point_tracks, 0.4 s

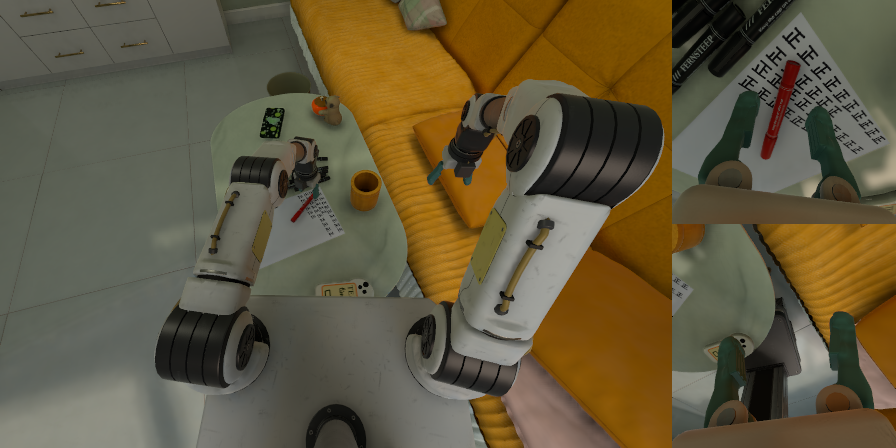R 273 -108 710, 0 49 87, 100 1 -1, 72. L -90 -111 985, 0 49 87, 85 46 -26, 40. Camera 1313, 0 -49 -87
0: (467.9, 141.8, 0.605)
1: (429.2, 177.7, 0.711)
2: (467.5, 178.3, 0.710)
10: (304.8, 166.0, 0.880)
11: (315.5, 193.6, 0.977)
12: (300.6, 185.9, 0.993)

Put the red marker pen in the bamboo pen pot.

0: (467.9, 141.8, 0.605)
1: (429.1, 177.8, 0.711)
2: (467.4, 178.3, 0.710)
10: (307.5, 168.6, 0.898)
11: (317.7, 195.2, 0.995)
12: (303.0, 187.5, 1.010)
